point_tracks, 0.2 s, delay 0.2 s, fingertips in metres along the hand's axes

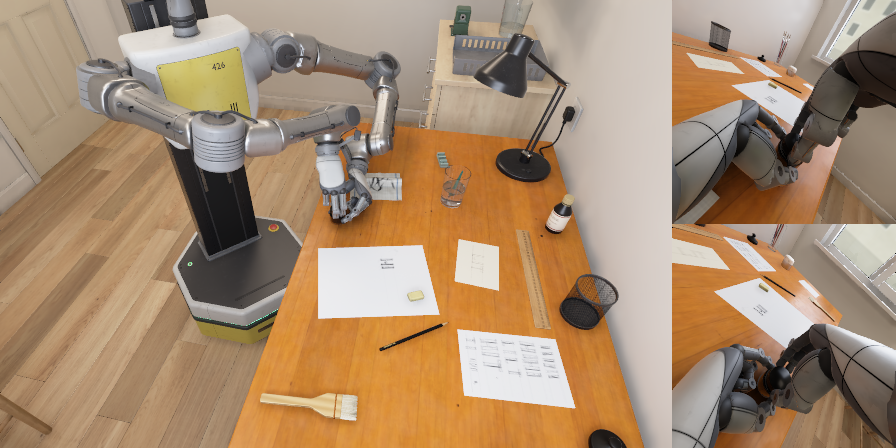R 4 -46 1116, 2 72 70, 11 69 -72, 33, tips 14 24 134, 26 73 135, 7 73 135, -11 47 60. L 11 -25 1141, -62 78 -7, -69 -50 52, 25, tips 14 -21 134, 22 -75 136, 7 -49 67, -11 -46 60. Camera 801, -1 -71 -70
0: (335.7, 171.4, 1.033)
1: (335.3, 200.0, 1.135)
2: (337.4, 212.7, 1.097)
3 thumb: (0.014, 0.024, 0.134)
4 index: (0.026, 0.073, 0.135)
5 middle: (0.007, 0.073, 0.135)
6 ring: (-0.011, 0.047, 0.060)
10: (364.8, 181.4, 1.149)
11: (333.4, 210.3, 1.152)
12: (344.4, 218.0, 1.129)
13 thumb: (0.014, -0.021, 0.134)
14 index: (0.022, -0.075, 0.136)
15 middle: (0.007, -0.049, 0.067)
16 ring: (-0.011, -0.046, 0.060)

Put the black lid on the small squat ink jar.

0: (335.7, 171.7, 1.034)
1: (335.2, 199.8, 1.138)
2: (337.5, 213.3, 1.097)
3 thumb: (0.014, 0.021, 0.134)
4 index: (0.026, 0.074, 0.135)
5 middle: (0.007, 0.074, 0.135)
10: (364.7, 181.3, 1.149)
11: (335.1, 211.5, 1.148)
12: (342.5, 216.7, 1.132)
13 thumb: (0.018, -0.057, 0.123)
14 index: (0.021, -0.041, 0.122)
